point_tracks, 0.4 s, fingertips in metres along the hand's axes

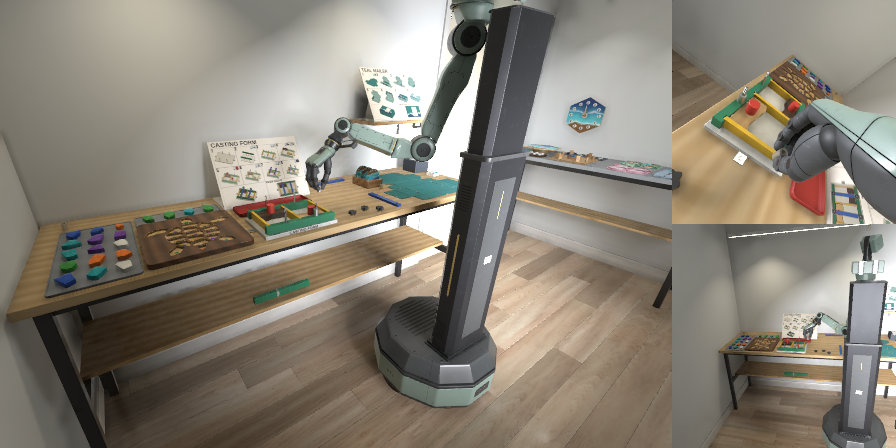R -69 -159 1329, -4 93 37, -80 19 -56, 7, tips 20 43 148, 30 69 150, 8 68 150, -14 52 68. Base. Camera 488, 1 -92 -39
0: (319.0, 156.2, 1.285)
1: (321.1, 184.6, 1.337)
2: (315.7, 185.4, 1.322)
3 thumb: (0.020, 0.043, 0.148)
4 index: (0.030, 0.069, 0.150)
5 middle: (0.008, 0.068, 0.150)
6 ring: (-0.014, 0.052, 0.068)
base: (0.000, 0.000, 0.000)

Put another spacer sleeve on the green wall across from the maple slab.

0: (299.1, 151.8, 1.258)
1: (301.0, 181.2, 1.307)
2: (296.2, 181.4, 1.300)
3 thumb: (0.020, 0.054, 0.145)
4 index: (0.029, 0.064, 0.148)
5 middle: (0.008, 0.062, 0.147)
